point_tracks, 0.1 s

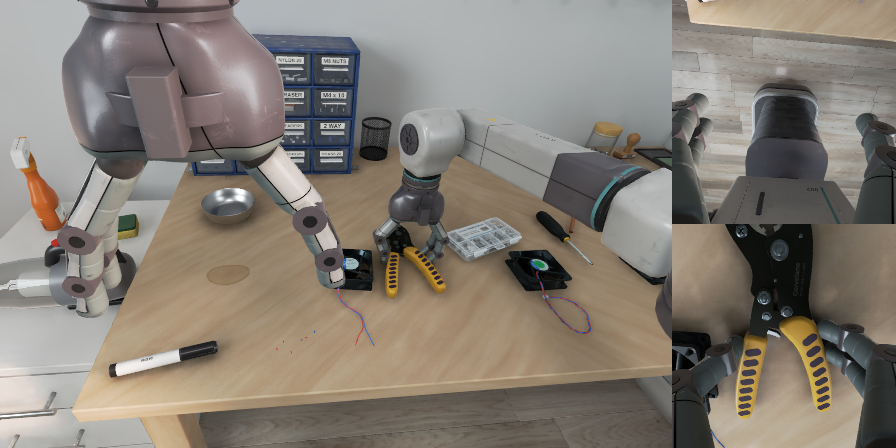R 133 58 689, -2 80 59, 99 -5 10, 63, tips 0 -42 145, 12 35 146, -12 41 147. L -76 32 235, -4 81 59, 99 -4 13, 126, tips 0 73 146, 12 -72 147, -12 -72 147. Camera 465, 4 -81 -59
0: (416.2, 199.8, 0.618)
1: (384.7, 255.0, 0.685)
2: (427.7, 252.6, 0.693)
3: (0.000, -0.042, 0.145)
4: (0.012, 0.035, 0.146)
5: (-0.012, 0.041, 0.147)
10: (178.0, 78.4, 0.165)
11: (330.1, 266.9, 0.245)
12: (93.5, 280.6, 0.226)
13: (0.000, 0.073, 0.146)
14: (0.012, -0.072, 0.147)
15: (-0.012, -0.072, 0.147)

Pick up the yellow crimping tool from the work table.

0: (417.4, 194.0, 0.610)
1: (389.4, 250.1, 0.678)
2: (425.1, 248.1, 0.685)
3: (0.000, -0.016, 0.139)
4: (0.012, 0.013, 0.142)
5: (-0.012, 0.022, 0.144)
10: (223.3, 95.2, 0.181)
11: (348.0, 255.2, 0.271)
12: (128.4, 298.2, 0.229)
13: (0.000, 0.072, 0.147)
14: (0.012, -0.071, 0.148)
15: (-0.012, -0.071, 0.148)
